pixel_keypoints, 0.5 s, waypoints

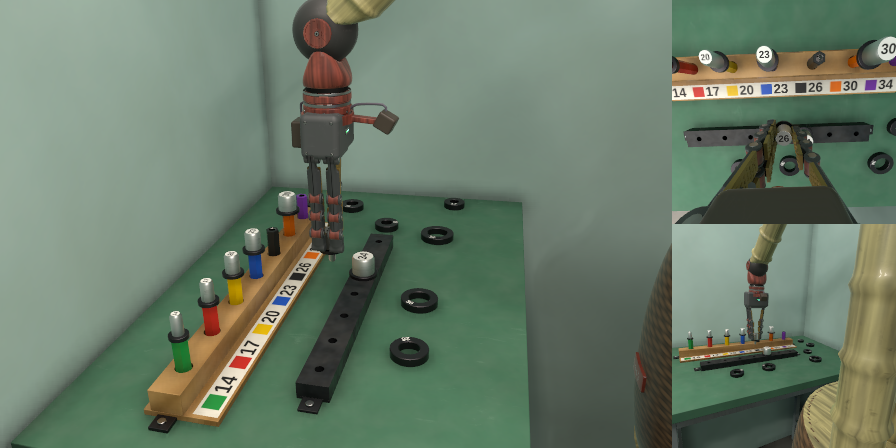R -7 13 874, 2 92 39, 25 -39 89, 24. Camera 1268, -3 -92 -40

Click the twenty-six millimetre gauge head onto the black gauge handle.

R435333562436456566444444554
